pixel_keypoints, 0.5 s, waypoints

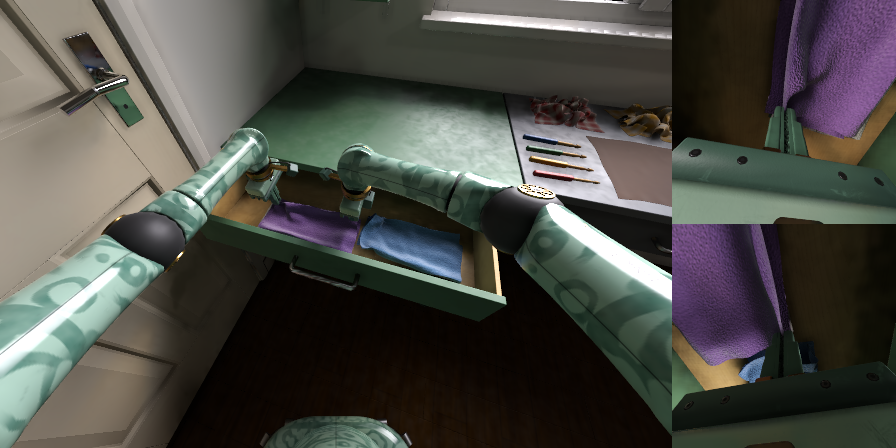R 51 -24 671, 3 47 88, 31 -84 44, 2. L -182 -74 712, 8 48 87, -30 85 -44, 3. Base. Head 0 52. Camera 1194, 0 -61 -79

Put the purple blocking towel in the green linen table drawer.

R519448502515494496519476509 L426422501437470495443454507 B500500500
